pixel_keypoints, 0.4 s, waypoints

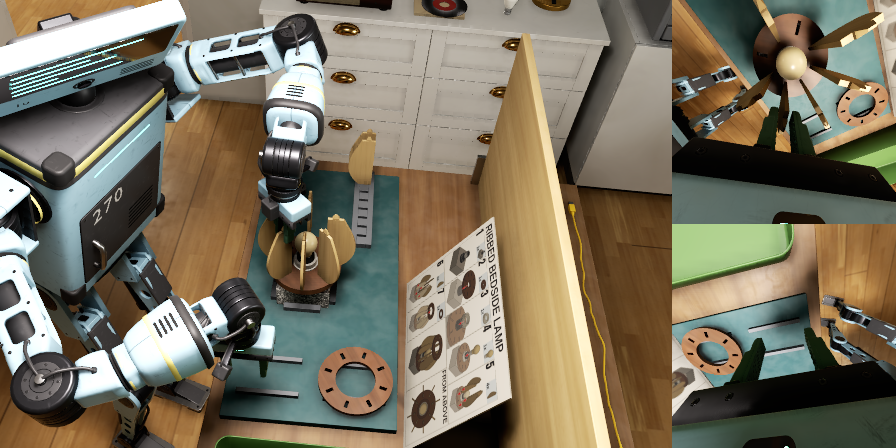R -170 272 1256, -4 66 75, -100 -8 1, 56. L -106 18 1368, -5 67 74, 65 59 -48, 17. Base. Camera 1282, 5 -67 -74

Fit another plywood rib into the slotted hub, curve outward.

R405663500 L451416475455489476445473476 B500500500
